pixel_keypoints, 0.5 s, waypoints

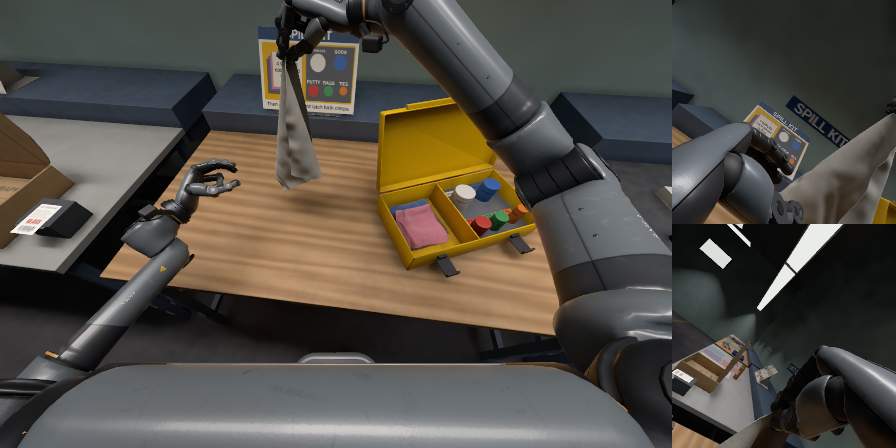R -95 -326 425, -63 27 73, -71 -56 -42, 0, tips 16 38 125, 24 50 125, 6 50 126, -14 43 56. L -263 -122 564, 92 -25 31, 34 89 -30, 30, tips 17 -23 124, 26 -70 125, 6 -70 125, -13 -40 66. Base. Head 0 55. Camera 655, 0 -57 -82

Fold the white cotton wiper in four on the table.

R485147502452250501444236501t504524491i499492496m500489494r500500500 L342440500397441498394412502t500500500i500500500m500499500r500500500 B500500500
